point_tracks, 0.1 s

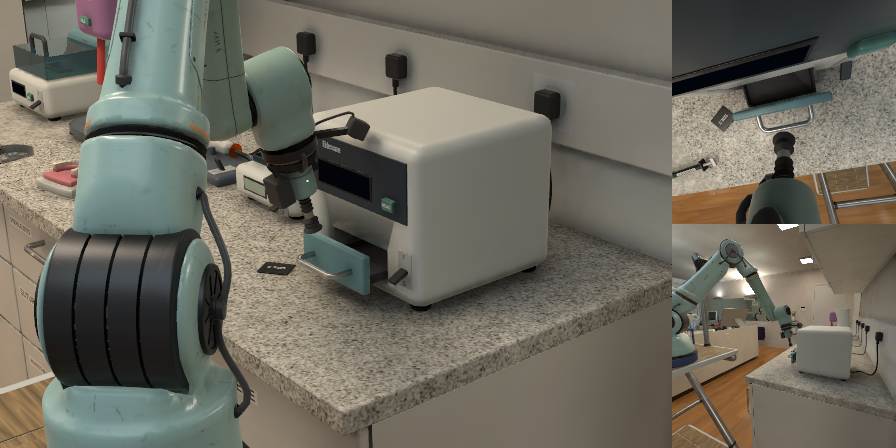R -29 6 1415, 23 84 48, 60 27 -76, 40. Camera 615, -3 -93 -36
0: (287.8, 144.5, 1.357)
1: (298.5, 221.4, 1.438)
2: (326.1, 234.3, 1.393)

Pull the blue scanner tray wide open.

0: (294.1, 162.4, 1.369)
1: (304.2, 237.5, 1.450)
2: (331.9, 250.8, 1.405)
